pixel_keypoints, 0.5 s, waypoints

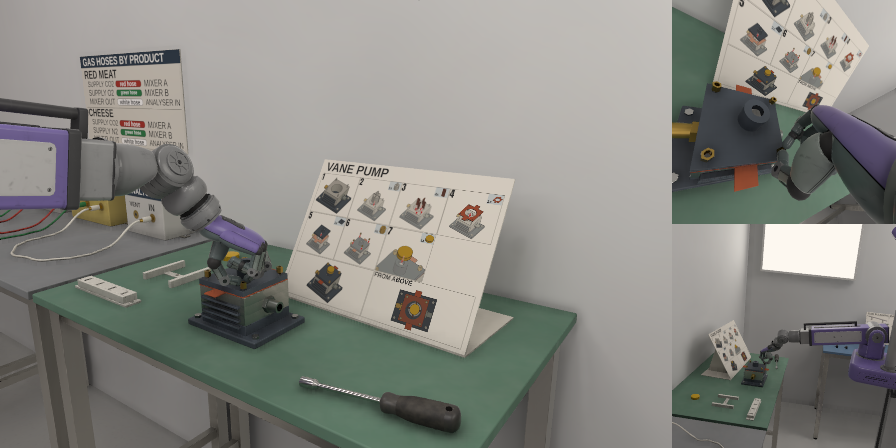R -153 105 883, -1 97 25, 95 -7 29, 0, tips 18 38 104, 19 56 103, 7 33 71, -8 28 65, -17 31 57. Base. Camera 1235, -1 -97 -25

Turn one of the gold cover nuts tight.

R400492495402592514408598490t502522482i505481484m500500500r500500498l501500501 B500500500
